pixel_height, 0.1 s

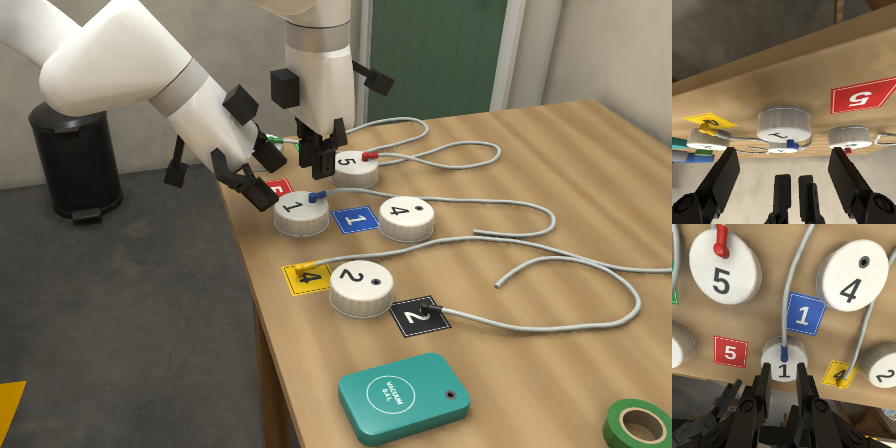R -17 403 746, 0 100 0, 51 0 -86, 27. L -80 435 735, 65 76 -3, 4 0 100, 89. Camera 503, 1 57 82, 100 -2 0

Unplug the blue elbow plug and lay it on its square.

R316156096 L271181063500500500501
